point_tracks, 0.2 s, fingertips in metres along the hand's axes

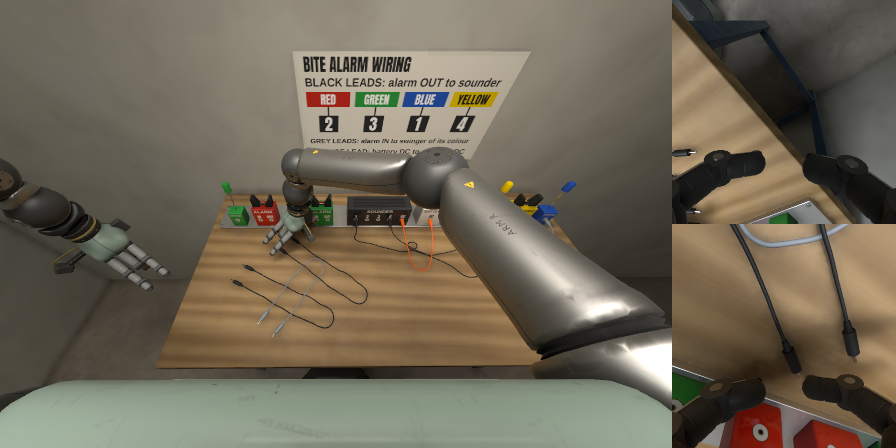R -129 35 757, -15 52 84, -81 43 -40, 24, tips 0 -22 129, 23 103 129, 0 20 130, -23 103 129. L -518 97 606, 13 55 83, -77 -47 43, 24, tips 0 22 129, 23 -101 131, 0 -20 131, -23 -102 130. Base. Head 0 52. Camera 665, 0 -62 -79
0: (296.9, 213.7, 0.656)
1: (302.4, 230.5, 0.766)
2: (291.0, 236.3, 0.748)
3 thumb: (0.000, -0.022, 0.129)
4 index: (0.023, 0.103, 0.129)
5 middle: (0.000, 0.020, 0.130)
6 ring: (-0.023, 0.103, 0.129)
10: (98.9, 236.9, 0.506)
11: (140.0, 254.6, 0.615)
12: (146.6, 263.5, 0.596)
13 thumb: (0.000, 0.022, 0.129)
14 index: (0.023, -0.101, 0.131)
15 middle: (0.000, -0.020, 0.131)
16 ring: (-0.023, -0.102, 0.130)
base: (0.000, 0.000, 0.000)
head: (-0.002, 0.903)

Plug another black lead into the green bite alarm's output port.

0: (296.8, 216.1, 0.665)
1: (302.0, 232.2, 0.775)
2: (290.8, 238.0, 0.757)
6 ring: (-0.023, 0.103, 0.128)
10: (99.2, 236.7, 0.506)
11: (140.2, 254.5, 0.615)
12: (146.8, 263.3, 0.596)
14 index: (0.023, -0.104, 0.128)
16 ring: (-0.023, -0.103, 0.129)
head: (-0.004, 0.904)
